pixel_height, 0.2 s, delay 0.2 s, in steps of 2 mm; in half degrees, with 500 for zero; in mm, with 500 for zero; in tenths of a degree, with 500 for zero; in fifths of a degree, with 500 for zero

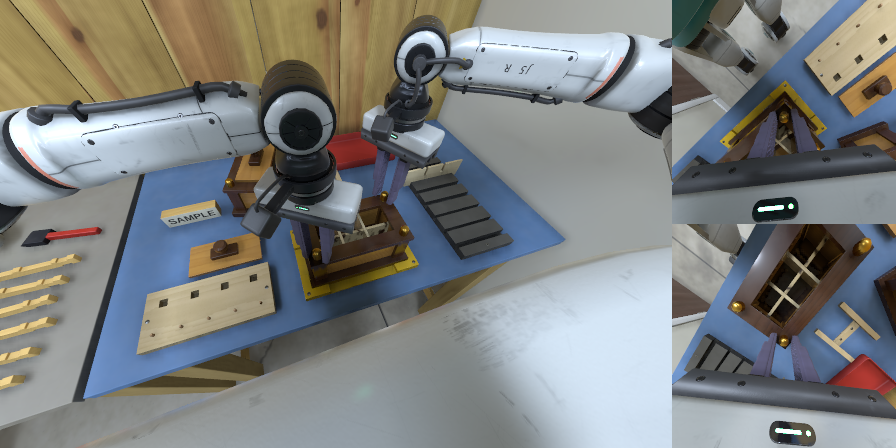R 108 360 346, 0 100 0, -74 0 68, 27. L -35 360 199, 0 100 0, -96 0 28, 27. Base. Head -19 54. Camera 1340, 0 81 59, 100 0 0

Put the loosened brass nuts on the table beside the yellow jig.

R384192490500505500473 L316251490500504500473 B500500500
